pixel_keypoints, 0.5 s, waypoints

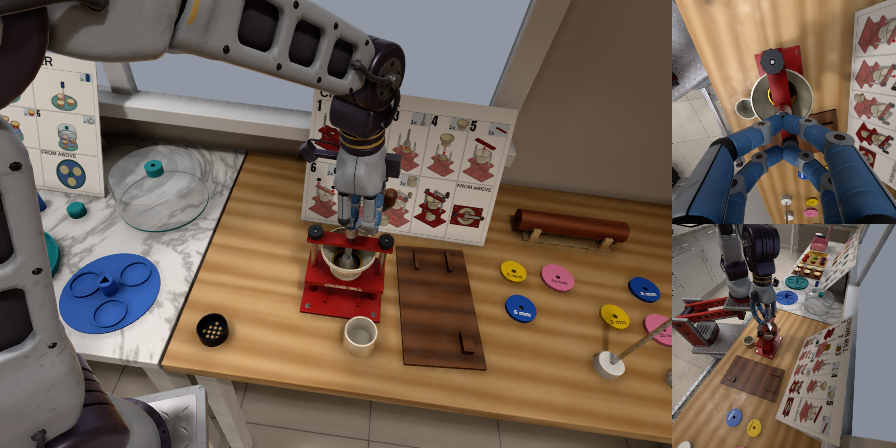R 43 -5 649, 5 68 73, 27 -71 64, 0, tips 19 -7 146, 18 5 147, -18 5 146, -18 -8 146. Base. Camera 708, 7 -66 -75

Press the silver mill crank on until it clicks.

R523415519523508515526495515t500528481i500461470m500462469r500539470 B500499500
